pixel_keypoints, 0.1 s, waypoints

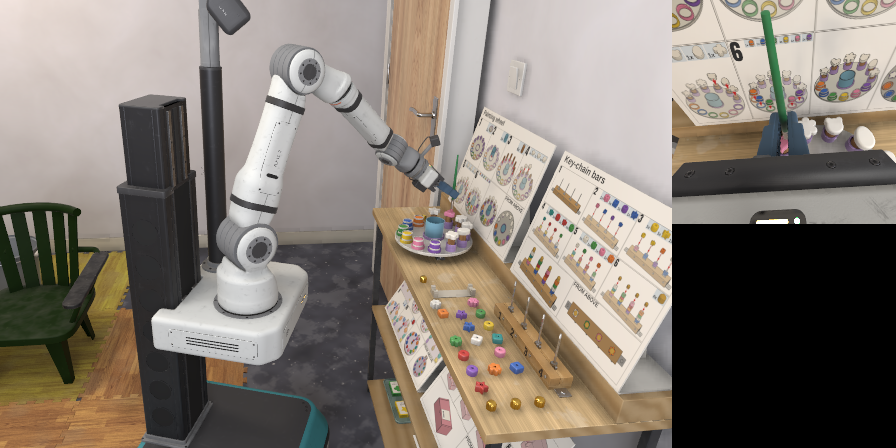R 327 -87 1483, 80 50 33, 12 40 -91, 8. Base. Camera 655, 2 -91 -41

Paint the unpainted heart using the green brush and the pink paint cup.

R581417503612451500615454505 B500500500
